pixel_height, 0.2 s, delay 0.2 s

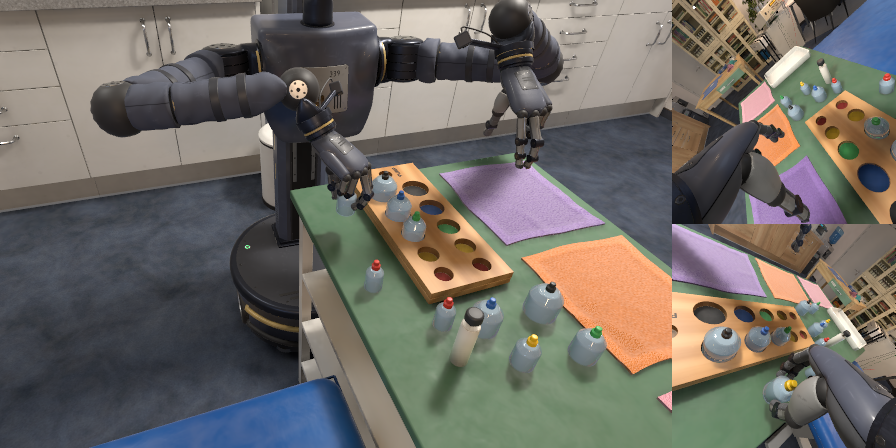R 49 520 725, 0 100 0, 86 0 -51, 31, tips 15 23 124, 24 68 125, 6 69 125, -10 41 57, -21 41 52. L 338 411 762, 0 100 0, -30 0 95, 96, tips 15 12 123, 23 -106 124, 6 -106 125, -10 -40 66, -21 -39 60. Base. Camera 600, 3 63 78, 100 -5 0

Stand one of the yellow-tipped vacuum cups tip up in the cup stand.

R363197110500498500485t500514497i499492498m500493498r499501499l500501499 L504144189t500500500i499500500m500500500r500500500l500500500 B500500500
